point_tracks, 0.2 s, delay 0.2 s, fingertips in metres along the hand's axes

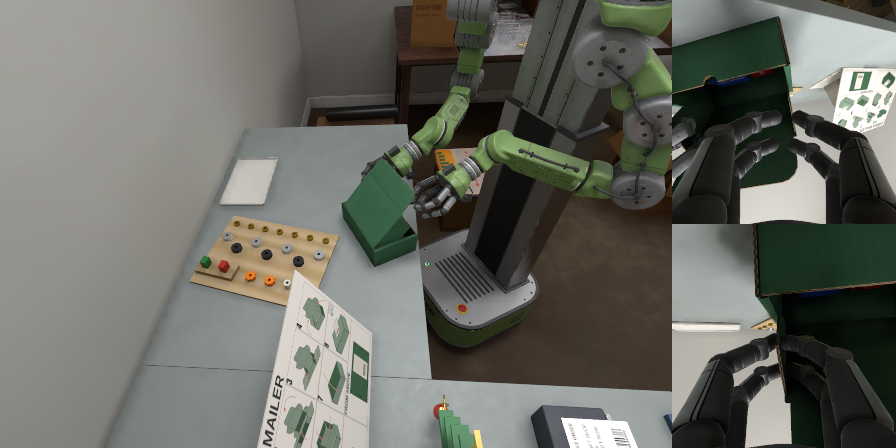R 96 -119 1102, -79 59 16, 33 64 -69, 0, tips 19 -10 144, 18 2 140, -18 6 143, -18 -6 141. L 219 -42 973, -78 61 14, 26 52 -82, 10, tips 18 16 143, 18 -11 141, -18 -14 142, -18 13 142. Base. Camera 852, -8 -68 -73
0: (399.2, 159.4, 1.082)
1: (365.3, 182.0, 1.109)
2: (367.9, 185.7, 1.095)
3 thumb: (0.019, -0.010, 0.144)
4 index: (0.018, 0.002, 0.140)
5 middle: (-0.018, 0.006, 0.143)
6 ring: (-0.018, -0.006, 0.141)
10: (454.3, 179.1, 0.955)
11: (419.7, 209.9, 0.960)
12: (414.7, 204.4, 0.985)
13 thumb: (0.018, 0.016, 0.143)
14 index: (0.018, -0.011, 0.141)
15 middle: (-0.018, -0.014, 0.142)
16 ring: (-0.018, 0.013, 0.142)
base: (0.000, 0.000, 0.000)

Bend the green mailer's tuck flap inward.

0: (399.1, 159.9, 1.083)
1: (365.3, 182.4, 1.110)
2: (367.9, 186.2, 1.096)
3 thumb: (0.019, 0.008, 0.135)
4 index: (0.018, -0.031, 0.109)
5 middle: (-0.019, -0.019, 0.130)
6 ring: (-0.018, 0.031, 0.109)
10: (462.0, 163.0, 0.950)
11: (426.2, 192.4, 0.945)
12: (423.0, 191.0, 0.993)
13 thumb: (0.018, 0.023, 0.146)
14 index: (0.018, -0.022, 0.146)
15 middle: (-0.018, -0.022, 0.146)
16 ring: (-0.018, 0.022, 0.146)
